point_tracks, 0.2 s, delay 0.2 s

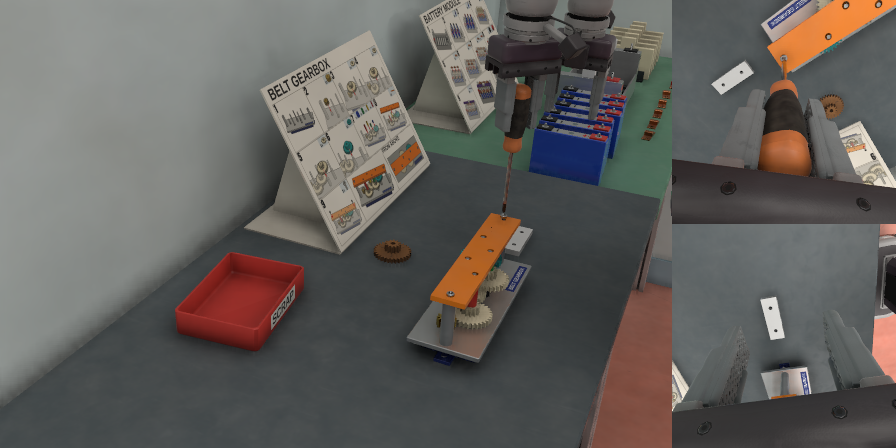R 393 -196 1359, -3 88 48, 89 24 -38, 62. L 263 -152 1188, -2 88 47, -94 14 -30, 32. Base. Camera 1541, 2 -88 -47
0: (582.9, 34.6, 1.301)
1: (546.1, 101.3, 1.374)
2: (595.3, 110.2, 1.343)
10: (525.5, 37.5, 1.132)
11: (499.1, 120.7, 1.180)
12: (530.3, 117.1, 1.196)
base: (0.000, 0.000, 0.000)

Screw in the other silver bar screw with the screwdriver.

0: (582.8, 34.7, 1.301)
1: (546.0, 101.4, 1.374)
2: (595.2, 110.2, 1.343)
10: (525.6, 37.5, 1.131)
11: (513.1, 123.7, 1.170)
12: (516.4, 114.1, 1.205)
